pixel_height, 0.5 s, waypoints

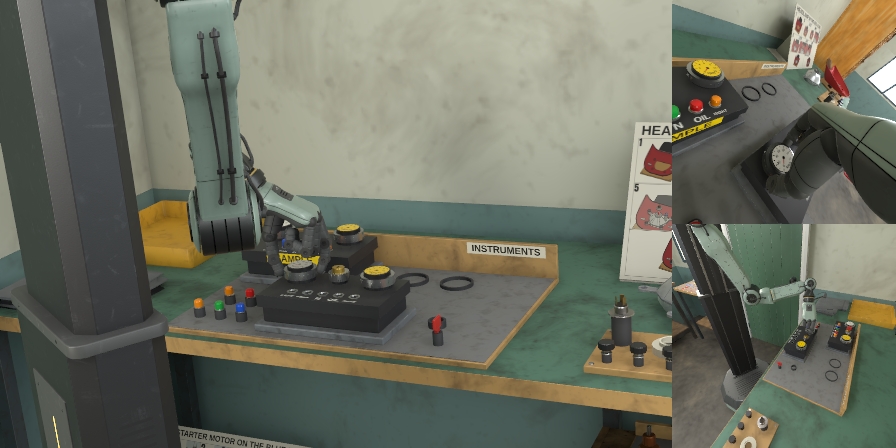R -124 643 1885, 0 100 1, 99 0 -11, 36, tips 19 18 149, 19 93 150, 8 54 76, -14 52 67. Base. Camera 747, -3 29 96, 100 9 0

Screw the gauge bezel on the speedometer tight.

R299265104499502500510t500492500i500509500m500499506r500498506 B500500500
